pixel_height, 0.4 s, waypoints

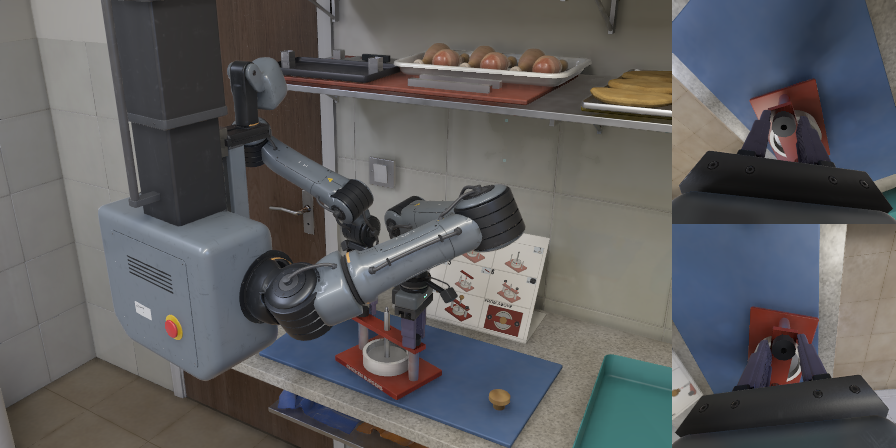R 146 815 1336, 0 100 0, -50 0 -86, 38. L 39 816 1468, 0 100 0, 98 0 19, 38. Base. Camera 951, -1 38 93, 100 3 0

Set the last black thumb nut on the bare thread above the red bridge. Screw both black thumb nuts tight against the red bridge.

R413336136500398500500 L362308134500399500500 B500500500
